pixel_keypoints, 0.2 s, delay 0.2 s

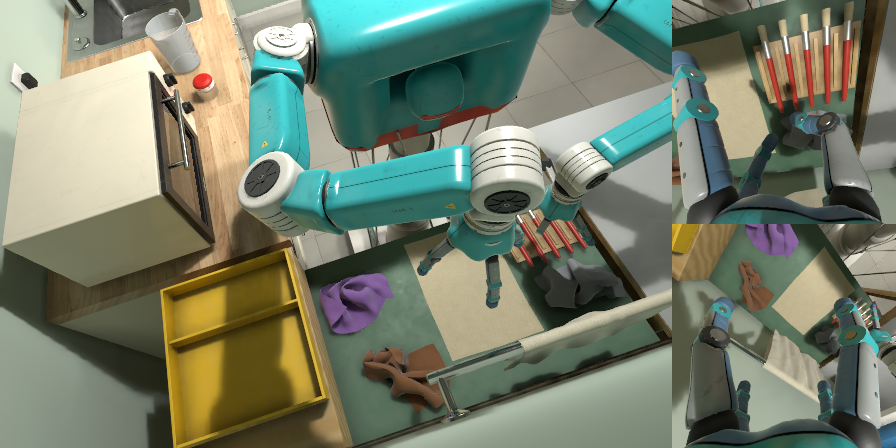R 197 46 589, 14 46 88, 96 -29 0, 126, tips 0 -73 123, 72 0 123, 0 72 123, -72 0 123. L 476 -3 914, 14 46 87, 62 -73 29, 23, tips 0 18 123, 96 0 109, 0 -18 123, -96 0 109. Base. Camera 1773, -14 -46 -88

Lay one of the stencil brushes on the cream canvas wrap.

R648487500 L715459537705489531691508534t500500500i500500500m500499500r500500500 B500500500
